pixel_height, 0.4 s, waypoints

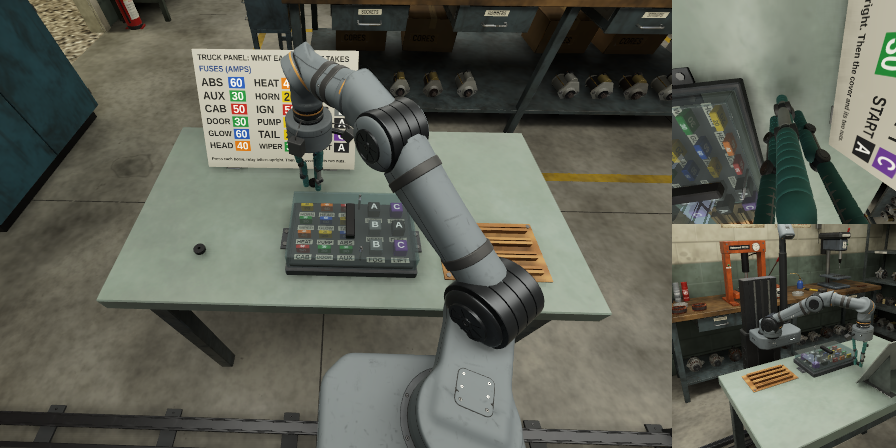R -58 602 582, 0 100 0, -59 0 81, 24. Base. Head 2 54. Camera 646, 0 81 59, 100 0 0

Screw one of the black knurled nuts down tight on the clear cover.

R319174108500480499491 E499500
